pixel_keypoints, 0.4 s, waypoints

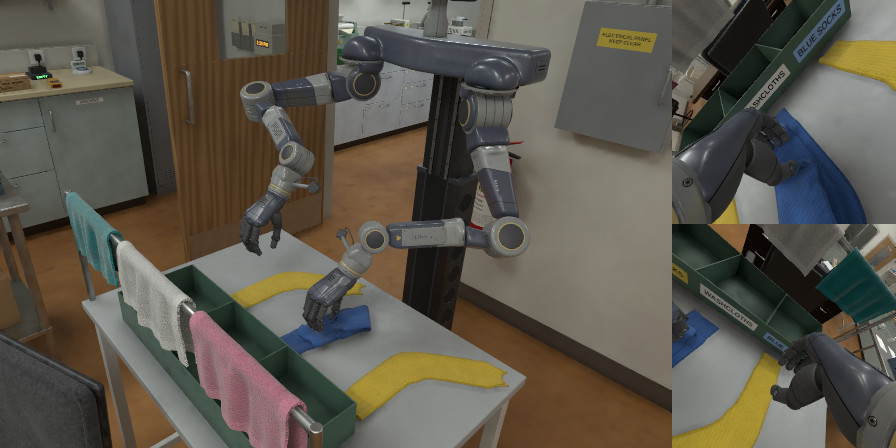R -178 58 1258, -4 89 46, -73 29 -62, 33, tips 15 23 124, 21 70 125, 4 71 125, -13 71 122, -28 73 109. L -31 226 1194, -4 89 46, 89 -18 42, 31, tips 15 -24 124, 21 -70 125, 4 -70 125, -13 -70 122, -27 -72 109. Base. Camera 794, 4 -89 -46

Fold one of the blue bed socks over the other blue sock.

R428469500438527502420539498t500500500i500500500m500500500r500500500l500500500 L483567480493625484471635479t500501501i500500500m500500500r500500501l500500500 B500500500
